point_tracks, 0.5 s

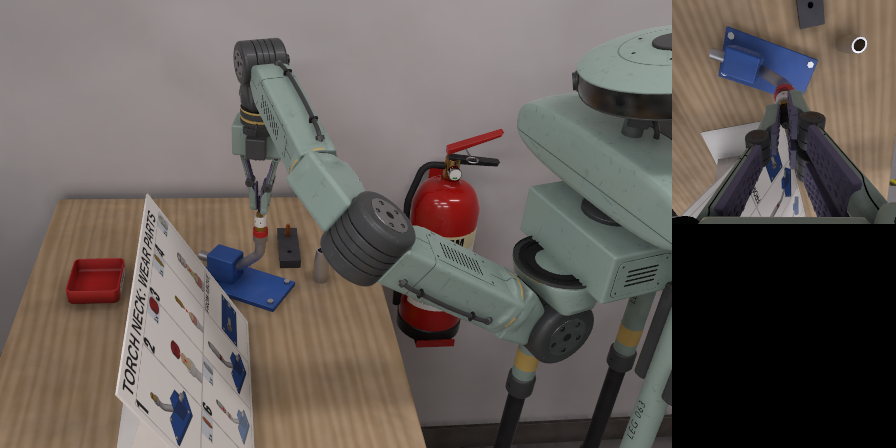R -130 -42 1294, -6 84 54, 100 9 -4, 6. Base. Camera 863, 6 -84 -54
0: (259.1, 134.8, 1.230)
1: (251.4, 197.8, 1.295)
2: (266.4, 199.2, 1.294)
base: (0.000, 0.000, 0.000)

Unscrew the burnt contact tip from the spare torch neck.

0: (259.1, 134.8, 1.230)
1: (248.5, 198.7, 1.292)
2: (269.1, 198.4, 1.297)
